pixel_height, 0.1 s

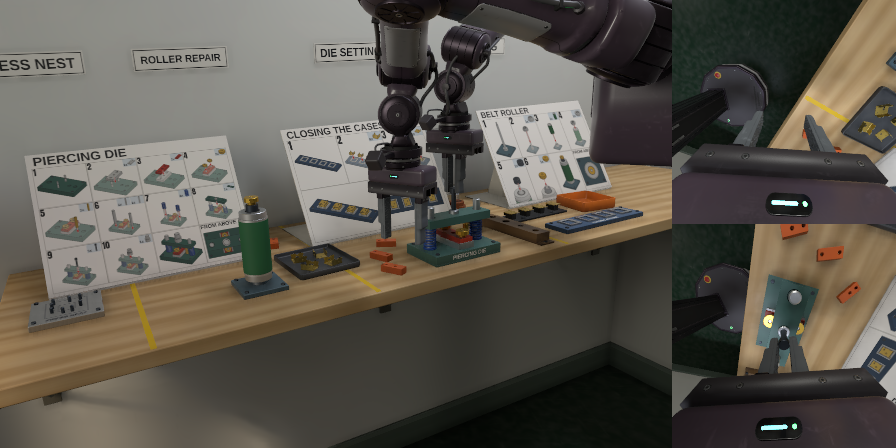R 238 250 1113, 0 100 0, -72 0 69, 15. L 102 280 890, 0 100 0, -77 0 63, 59. Base. Camera 399, -1 28 96, 100 5 0

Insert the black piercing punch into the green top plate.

R453188143500500500486 L402233119 B500500500
